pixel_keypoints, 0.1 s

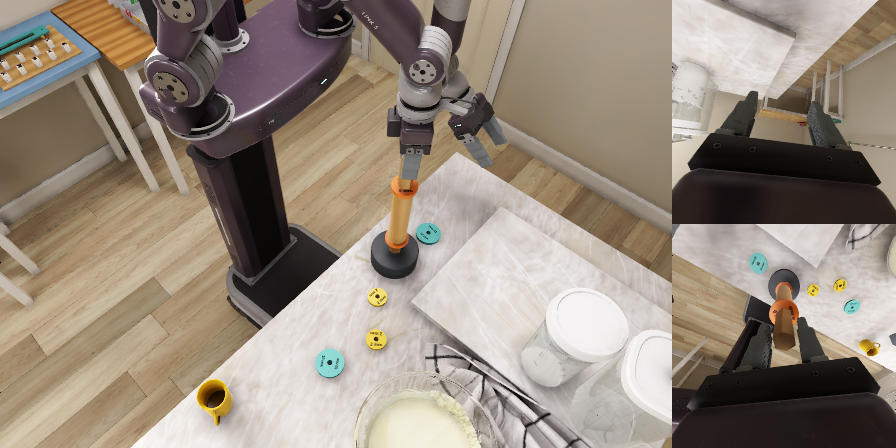R 132 -110 854, 2 57 82, -7 82 -57, 37. L 349 -165 1061, 61 71 36, 54 -70 47, 70. Base. Camera 981, -2 -57 -82

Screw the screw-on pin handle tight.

R580332501569390501574426501 L627325500 B500500500
